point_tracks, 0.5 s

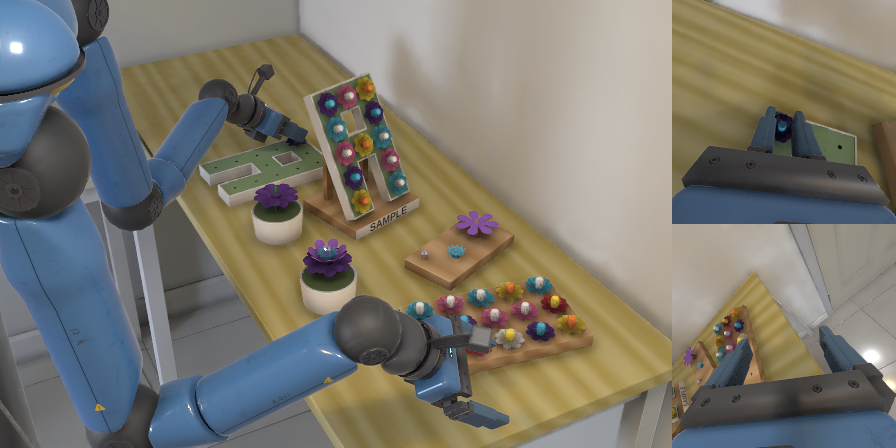R 193 199 1124, 71 36 61, 5 83 -56, 94. L -85 -193 1862, 63 20 75, 64 42 -64, 25. Base. Camera 922, -2 -83 -55
0: (426.2, 354.3, 1.051)
1: (480.8, 339.6, 1.156)
2: (494.4, 423.2, 1.092)
10: (254.7, 113.8, 1.771)
11: (301.1, 134.6, 1.847)
12: (287.9, 126.9, 1.876)
base: (0.000, 0.000, 0.000)

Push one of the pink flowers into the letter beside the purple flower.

10: (247.3, 92.9, 1.727)
11: (296.2, 116.4, 1.799)
12: (283.8, 108.5, 1.829)
